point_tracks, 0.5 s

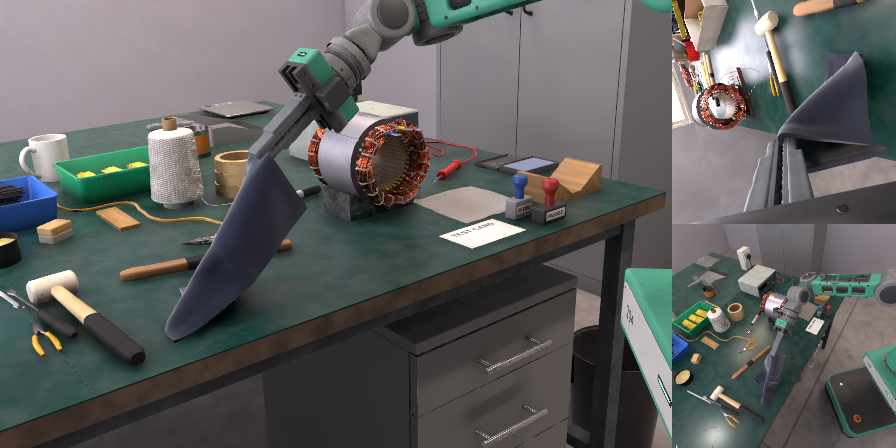R -98 -94 981, -63 74 -24, 51 63 58, 3. Camera 1194, -5 -94 -33
0: (318.9, 89.5, 1.010)
1: (256.4, 146.4, 0.975)
2: (266.2, 158.0, 0.988)

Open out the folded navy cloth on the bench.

0: (353.8, 106.2, 1.048)
1: (297.0, 164.8, 1.017)
2: (305.2, 174.0, 1.029)
